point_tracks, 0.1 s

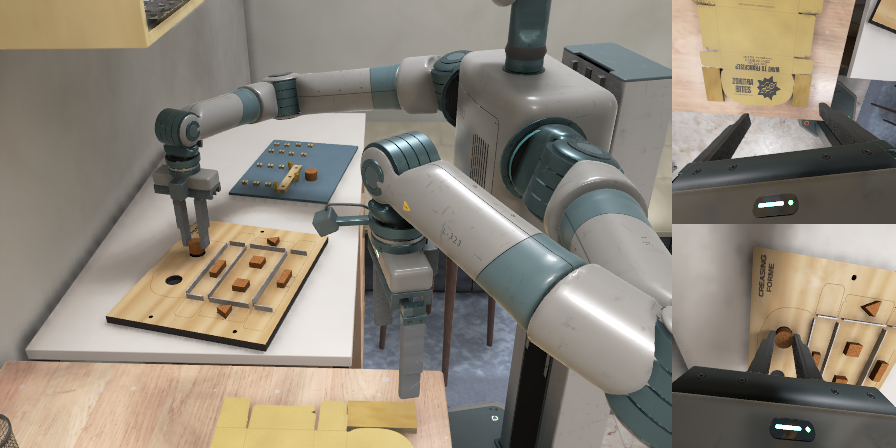R -303 35 1378, 2 86 50, 96 12 -25, 32. L 77 163 824, 3 86 50, -16 -49 86, 128. Base. Camera 761, -3 -87 -50
0: (187.0, 190.0, 1.318)
1: (184.1, 237.9, 1.385)
2: (205.7, 240.9, 1.372)
10: (396.4, 272.2, 0.763)
11: (381.6, 313.6, 0.887)
12: (409.1, 389.8, 0.760)
base: (0.000, 0.000, 0.000)

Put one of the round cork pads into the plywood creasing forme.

0: (187.6, 192.8, 1.322)
1: (191.1, 241.4, 1.384)
2: (199.5, 242.6, 1.379)
10: (396.4, 272.3, 0.763)
11: (381.5, 313.8, 0.887)
12: (409.1, 389.9, 0.760)
